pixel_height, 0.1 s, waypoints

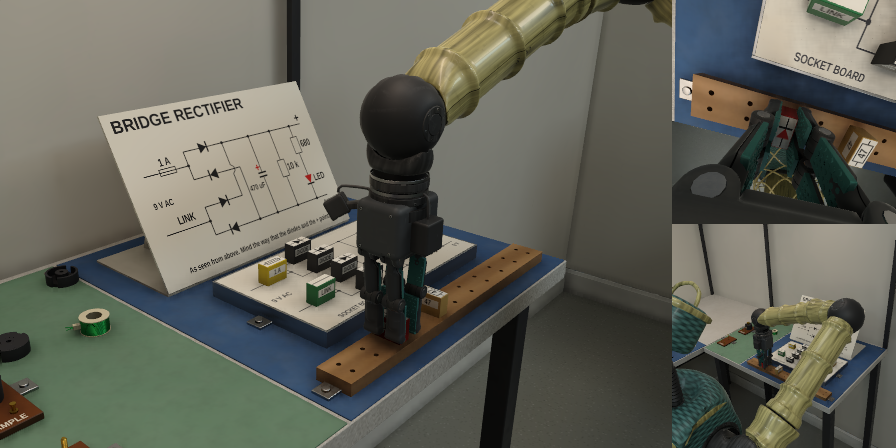R 73 390 709, 1 100 0, 64 0 77, 17. Camera 410, 1 36 93, 100 -2 0

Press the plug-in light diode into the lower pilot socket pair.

R391315021500500500483
